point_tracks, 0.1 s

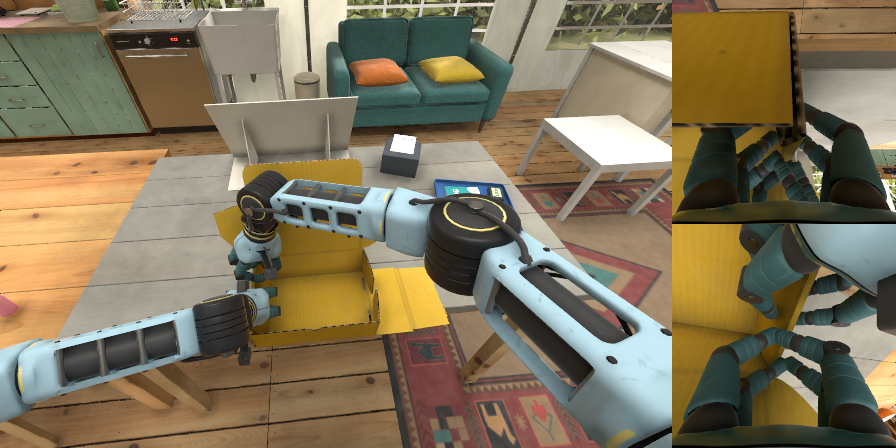R -175 103 628, -28 66 69, -87 14 -48, 0, tips 19 -10 128, 19 -2 123, -19 7 127, -19 -3 126. L -166 161 622, -5 12 99, -100 6 -5, 23, tips 18 19 131, 19 -20 131, -19 -13 132, -19 18 131. Base. Head -6 46. Camera 1391, 0 -70 -72
0: (258.1, 235.4, 0.544)
1: (257.2, 270.2, 0.632)
2: (247.9, 272.2, 0.623)
3: (0.019, -0.010, 0.128)
4: (0.019, -0.002, 0.123)
5: (-0.019, 0.007, 0.127)
6: (-0.019, -0.003, 0.126)
10: (240.9, 309.2, 0.503)
11: (245.9, 300.0, 0.621)
12: (266.5, 298.6, 0.624)
13: (0.018, 0.019, 0.131)
14: (0.019, -0.020, 0.131)
15: (-0.019, -0.013, 0.132)
16: (-0.019, 0.018, 0.131)
base: (0.000, 0.000, 0.000)
head: (-0.101, 0.800)

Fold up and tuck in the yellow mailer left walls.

0: (258.2, 236.4, 0.547)
1: (257.4, 270.9, 0.635)
2: (248.1, 273.0, 0.625)
3: (0.019, -0.009, 0.128)
4: (0.019, 0.003, 0.126)
5: (-0.019, 0.004, 0.126)
6: (-0.019, -0.004, 0.126)
10: (240.5, 309.1, 0.504)
11: (251.0, 299.6, 0.622)
12: (260.6, 298.9, 0.623)
13: (0.018, 0.005, 0.126)
14: (0.019, 0.002, 0.122)
15: (-0.019, 0.008, 0.120)
16: (-0.019, -0.004, 0.122)
